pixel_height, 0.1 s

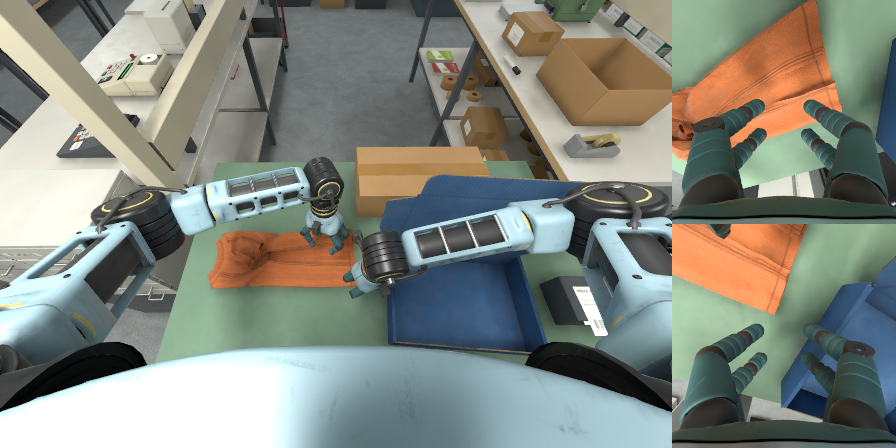R 77 588 179, 0 99 13, 91 -5 40, 40, tips 18 -28 131, 19 28 131, -19 28 131, -19 -28 131. L -29 595 285, -2 99 -13, 91 -4 -42, 40, tips 19 28 131, 19 -28 131, -19 -28 131, -19 28 131. Base. Head 0 60. Camera 695, 0 87 50, 100 0 0

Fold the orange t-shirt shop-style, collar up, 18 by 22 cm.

R359275098503522504500t500500500i500500500m500500500r500500500 L333234092499478502501t500500500i500499500m500500500r500500500 B500500500 E499500
